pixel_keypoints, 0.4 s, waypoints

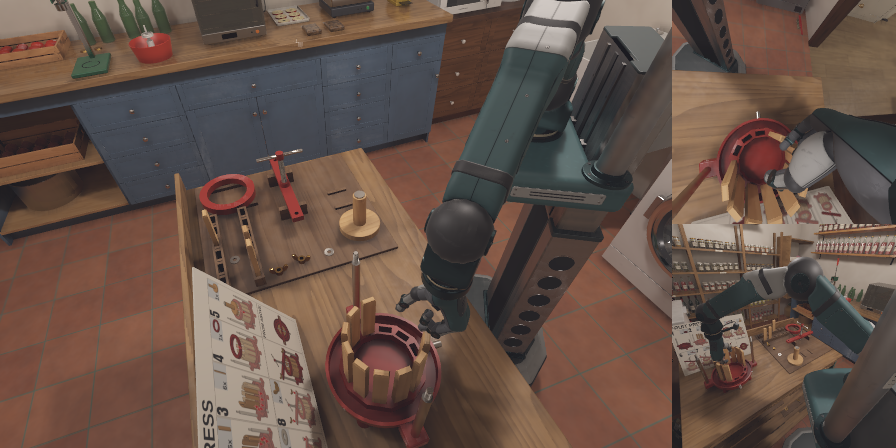R 130 155 626, -51 39 77, 73 67 14, 22, tips 15 21 124, 15 73 125, 6 43 74. Base. Camera 774, -5 -70 -71

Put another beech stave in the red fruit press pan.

R581573497535578522545607508t500499500i500500500m500500500 B500500500
